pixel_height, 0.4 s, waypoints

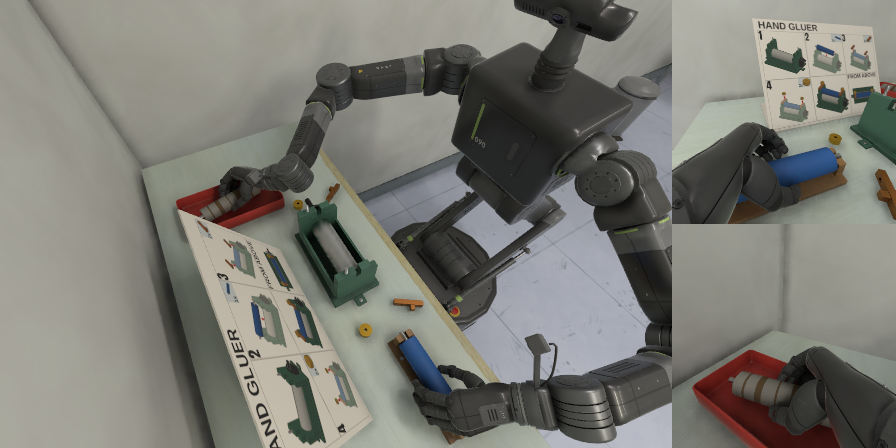R -271 642 528, -58 77 -26, -64 -22 74, 33, tips 15 20 124, 21 68 125, 4 68 125, -12 66 122, -28 66 109. L 195 640 95, -40 78 49, 86 14 49, 48, tips 15 -15 124, 21 -78 125, 4 -78 125, -13 -79 121, -28 -82 109. Base. Camera 681, 2 82 58, 100 -2 0

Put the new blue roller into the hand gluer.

R229200034500500500486t502537487i499481494m501490497r500495498l501498500 L431378039500500500489t500499500i501508500m500508500r500508500l500507500 B500500500
